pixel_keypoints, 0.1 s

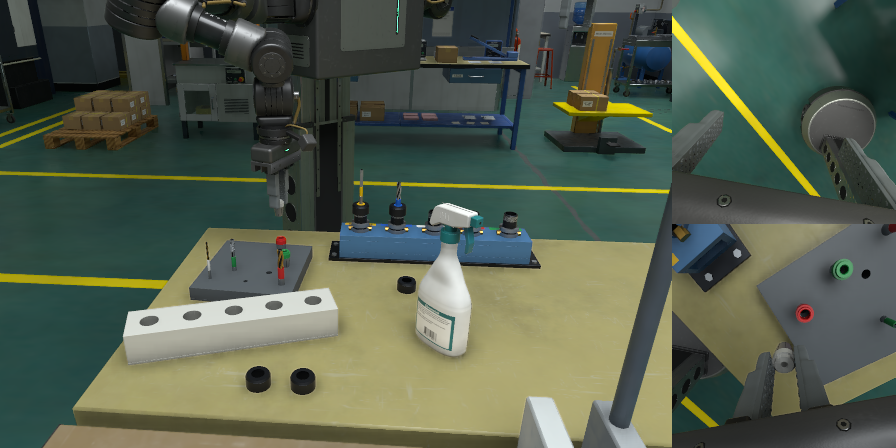R -116 -49 1069, 0 92 39, -44 35 -82, 20. L 647 -542 1422, 0 92 39, -79 24 -56, 110. Base. Camera 503, 0 -92 -39

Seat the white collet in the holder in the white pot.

R461346484467432482459439488 L745134500724201500749199500 B500500500
